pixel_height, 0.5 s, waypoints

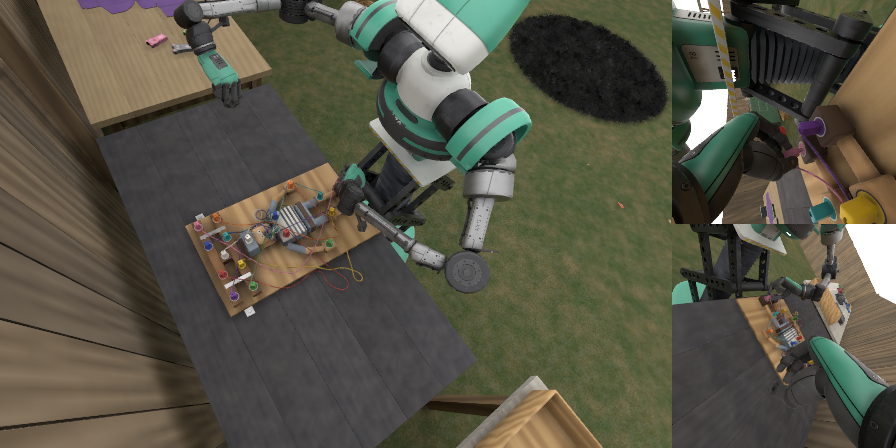R -233 704 749, -11 98 -17, 83 0 -56, 11, tips 22 31 124, 21 63 126, 5 50 120, -9 33 67, -20 34 60. L 120 864 613, -46 71 54, -76 0 -65, 2, tips 21 -33 125, 21 -57 125, 5 -43 115, -9 -33 67, -20 -34 60. Base. Camera 928, 11 88 46, 99 -12 0

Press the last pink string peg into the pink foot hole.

R227101224500500500501t500500500i500500500m500500500r500500500l501500500 L342182062500500500498t501493498i499507497m500497502r500500501l501500500 B500500500
